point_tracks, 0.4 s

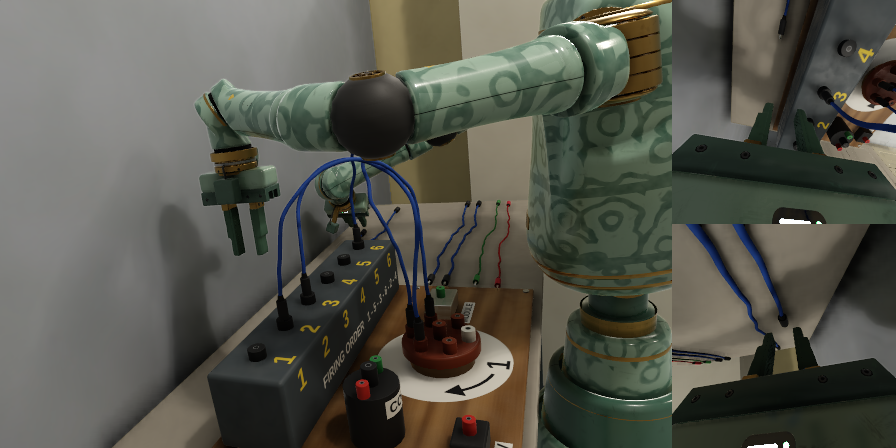R 59 -5 1430, 31 45 84, -94 4 33, 26. L -134 35 805, 13 97 22, 93 -4 -36, 31. Base. Camera 1266, -14 -95 -29
0: (343.4, 200.2, 1.330)
1: (364.3, 220.9, 1.423)
2: (348.4, 221.6, 1.438)
10: (235.8, 169.6, 0.778)
11: (263.3, 245.2, 0.795)
12: (235.2, 246.1, 0.814)
base: (0.000, 0.000, 0.000)

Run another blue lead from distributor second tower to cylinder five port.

0: (348.6, 207.0, 1.366)
1: (368.6, 226.7, 1.459)
2: (353.0, 227.3, 1.475)
10: (235.9, 169.5, 0.779)
11: (263.4, 245.0, 0.796)
12: (235.2, 246.0, 0.814)
